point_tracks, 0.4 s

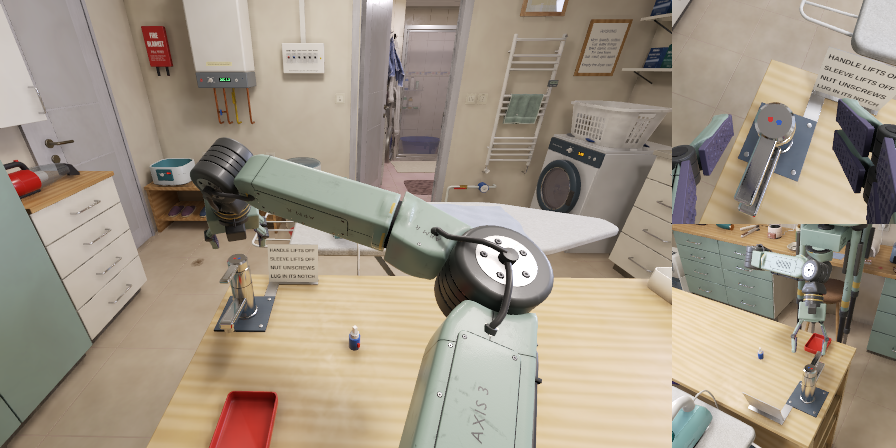R -205 31 649, -20 43 88, 95 -15 29, 80. Camera 548, 0 -89 -45
0: (232.1, 211.4, 0.544)
1: (212.1, 241.9, 0.635)
2: (261.4, 234.1, 0.664)

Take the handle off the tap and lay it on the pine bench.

0: (228.8, 219.8, 0.565)
1: (212.9, 247.8, 0.657)
2: (254.1, 240.8, 0.683)
